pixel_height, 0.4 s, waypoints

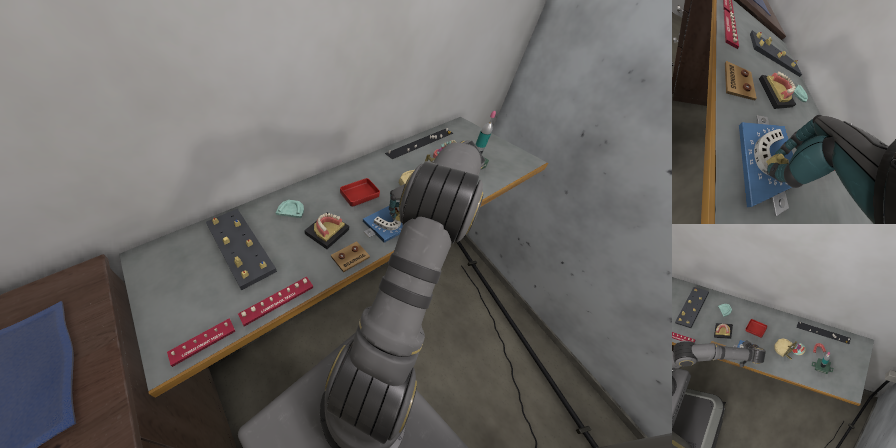R 165 566 549, -2 100 0, -97 -2 25, 4, tips 13 27 104, 13 50 106, 6 38 52. Base. Head -39 48. Camera 608, 0 74 67, 100 0 0

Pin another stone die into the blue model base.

R398216037500500500496t501508497i501491497m500500500 B500500500
